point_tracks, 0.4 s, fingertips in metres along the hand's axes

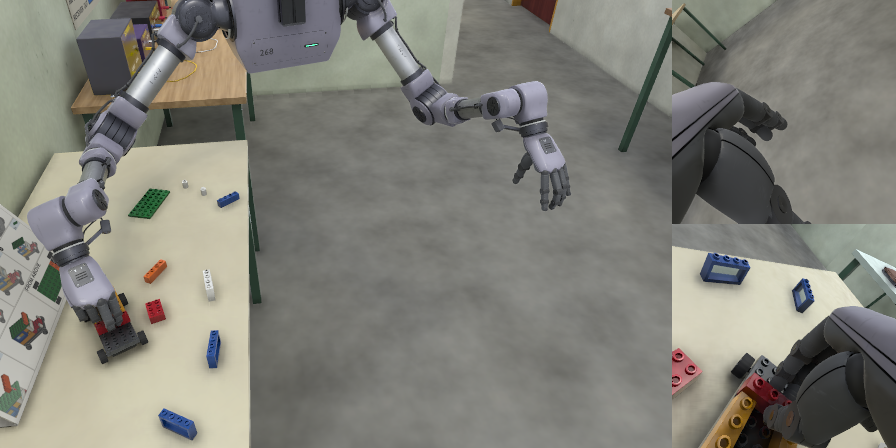R -450 190 1022, 4 82 57, 64 42 -64, 9, tips 15 33 124, 21 58 125, 5 57 126, -12 42 56, -28 40 51. L 476 -78 1237, 0 78 62, -40 -57 72, 96, tips 15 12 123, 26 -105 124, 5 -106 125, -16 -106 122, -40 -102 103. Base. Camera 846, 0 -78 -62
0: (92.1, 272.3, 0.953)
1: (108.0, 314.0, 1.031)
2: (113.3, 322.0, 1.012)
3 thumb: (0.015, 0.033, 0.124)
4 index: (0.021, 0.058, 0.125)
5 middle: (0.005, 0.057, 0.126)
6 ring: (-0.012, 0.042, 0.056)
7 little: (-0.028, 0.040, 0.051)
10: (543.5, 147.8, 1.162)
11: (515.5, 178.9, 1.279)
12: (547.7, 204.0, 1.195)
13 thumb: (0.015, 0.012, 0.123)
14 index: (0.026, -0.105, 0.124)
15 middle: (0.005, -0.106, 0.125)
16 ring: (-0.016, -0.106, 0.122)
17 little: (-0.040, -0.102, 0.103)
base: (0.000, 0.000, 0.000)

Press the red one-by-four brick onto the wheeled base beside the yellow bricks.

0: (92.4, 274.1, 0.957)
1: (109.0, 316.8, 1.033)
2: (112.5, 322.2, 1.020)
3 thumb: (0.018, 0.063, 0.111)
4 index: (0.020, 0.043, 0.119)
5 middle: (0.005, 0.041, 0.117)
7 little: (-0.027, 0.040, 0.051)
10: (543.2, 147.9, 1.162)
11: (515.3, 178.9, 1.279)
12: (547.5, 204.1, 1.195)
